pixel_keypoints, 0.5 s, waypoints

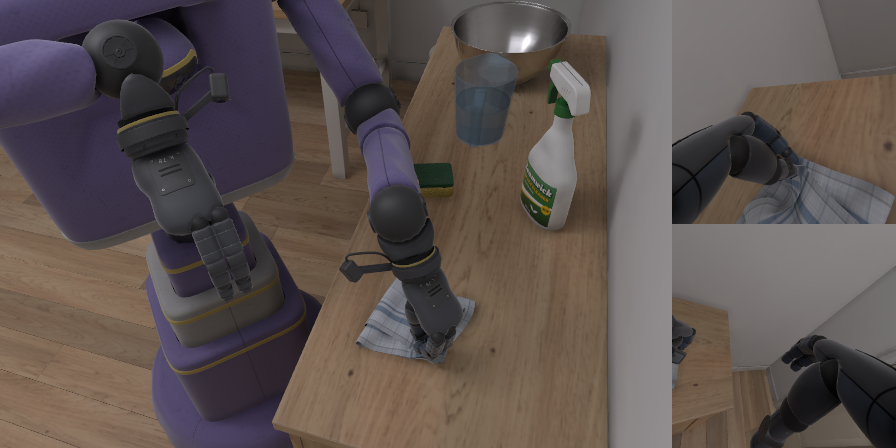R -122 27 558, 9 71 70, 44 60 -67, 83, tips 17 -11 104, 26 92 107, 7 92 107. L 123 163 756, 0 60 80, -60 -64 48, 0, tips 17 -35 107, 26 -43 107, 7 -43 107. Camera 1492, -9 -71 -70

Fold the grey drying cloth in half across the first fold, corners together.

R349400500 L582593531578665514597691492t499515500i500483500m500484500
